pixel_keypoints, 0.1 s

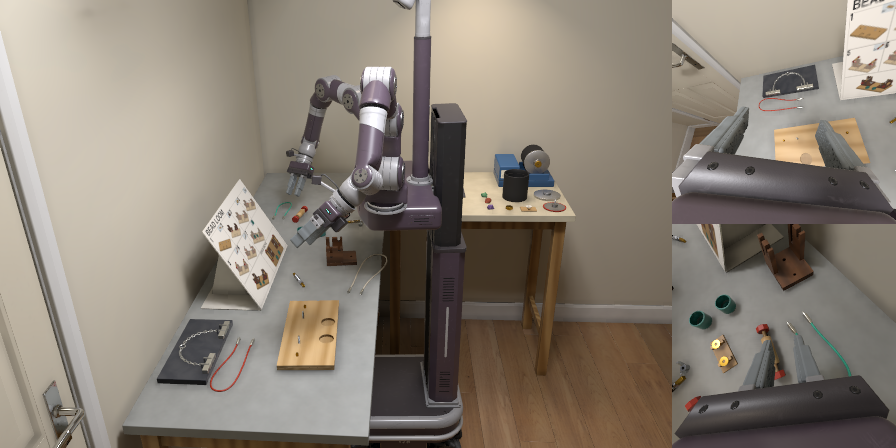R -171 -127 2452, -30 94 -17, -86 -18 48, 29. L -83 40 1559, -71 67 22, 26 -4 97, 94. Base. Camera 1021, -4 -90 -43

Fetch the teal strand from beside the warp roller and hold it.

R462417508458460509448457509 L500475500474520500460524500 B500500500
